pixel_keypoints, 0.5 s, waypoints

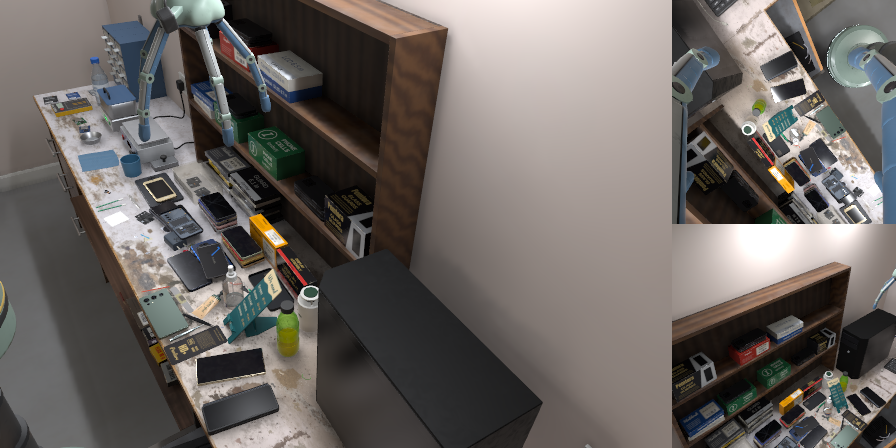R -207 -173 815, -4 79 61, -56 -52 65, 182, tips 0 -100 192, 95 -31 192, 59 81 192, -59 81 192, -95 -31 192. Camera 1059, 4 -79 -61

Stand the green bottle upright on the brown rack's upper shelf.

R355234521390385523350317514t500513500i487504500m492489500r508489500l513504500
